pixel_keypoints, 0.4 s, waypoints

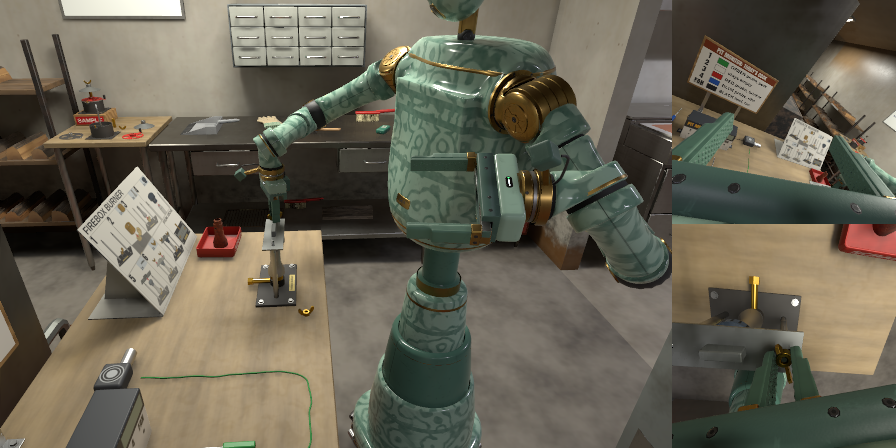R -174 -22 1245, -1 88 47, -38 -44 81, 17. L 105 -38 562, -98 -3 20, 15 -75 64, 110. Base. Camera 757, 1 -88 -47

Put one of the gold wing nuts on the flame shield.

R436429501438491506439486496 L679459500 B500500500
